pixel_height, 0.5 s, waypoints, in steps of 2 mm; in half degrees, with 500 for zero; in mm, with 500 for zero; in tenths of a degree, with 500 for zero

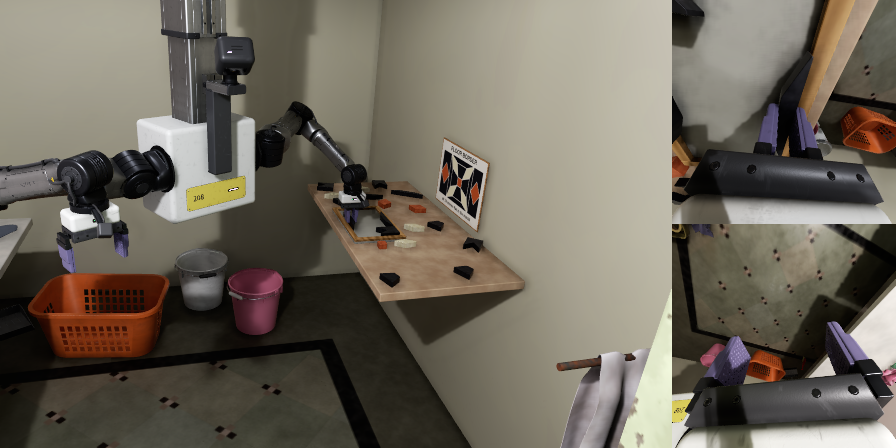R -448 506 973, 0 100 0, -69 0 -73, 94. L 103 780 1927, 0 100 0, -97 0 -25, 17. Base. Camera 1636, 2 39 92, 100 -6 0

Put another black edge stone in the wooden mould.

R095255565 L349218425500500500515 B500500500
